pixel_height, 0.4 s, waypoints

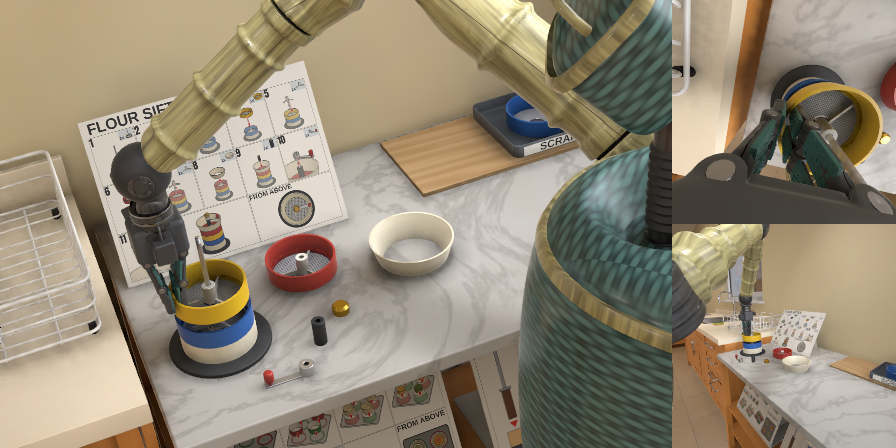R -374 1079 1351, 0 100 1, 93 0 38, 8. Camera 1208, -6 58 81, 99 11 0

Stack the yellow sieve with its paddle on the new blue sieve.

R174302110500500500492
